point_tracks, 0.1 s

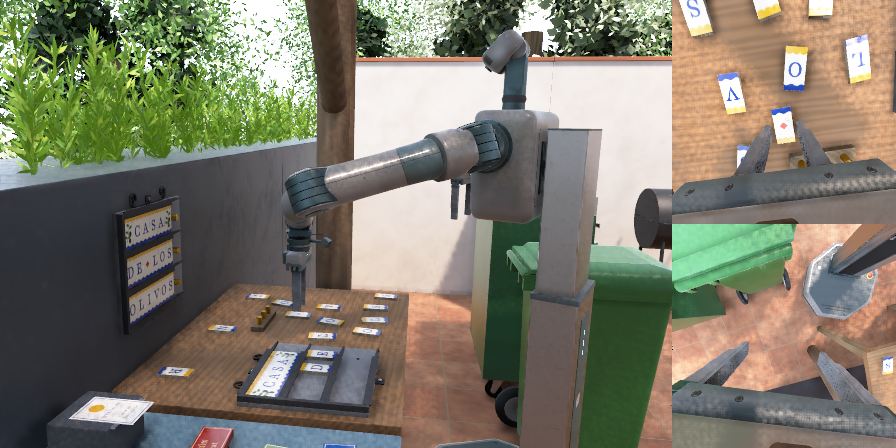R 478 -38 2079, -2 98 18, -56 14 -82, 128. L -110 237 1615, -1 98 18, -17 18 -97, 46. Base. Camera 1367, 1 -98 -18
0: (462.0, 181.7, 2.057)
1: (467.1, 210.7, 2.139)
2: (452.7, 215.5, 2.018)
10: (298.1, 263.7, 1.594)
11: (295.4, 306.5, 1.583)
12: (300.6, 299.4, 1.647)
base: (0.000, 0.000, 0.000)

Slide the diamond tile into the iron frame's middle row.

0: (461.9, 181.8, 2.057)
1: (467.1, 210.7, 2.139)
2: (452.7, 215.5, 2.018)
10: (297.9, 268.0, 1.597)
11: (295.2, 310.8, 1.587)
12: (300.4, 303.5, 1.651)
